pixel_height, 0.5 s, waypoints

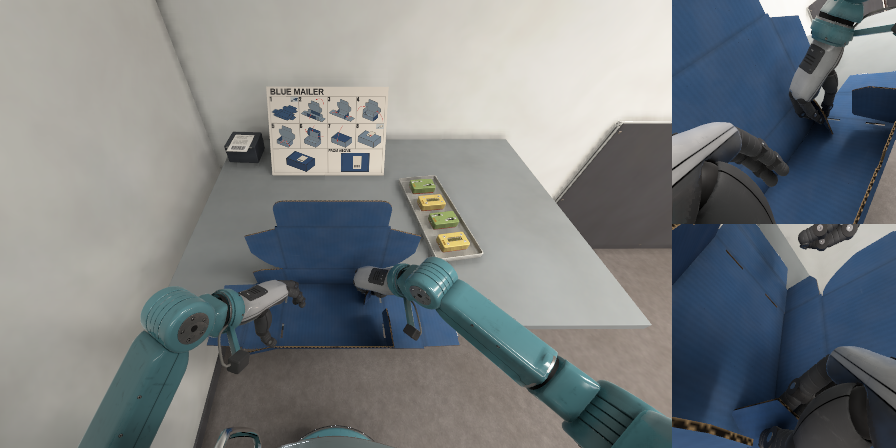R 85 602 325, 12 95 29, -91 -2 42, 0, tips 18 39 123, 24 52 126, 5 49 125. L -99 529 217, 22 97 -6, -50 5 -87, 75, tips 15 -2 124, 21 -92 126, 4 -92 125. Base. Head 0 48. Camera 645, 0 74 67, 100 0 0

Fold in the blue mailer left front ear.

R370290033499500499500t502527487i495482492m500492496 L261337062491464486501t500500500i500500500m500500500 B500500500
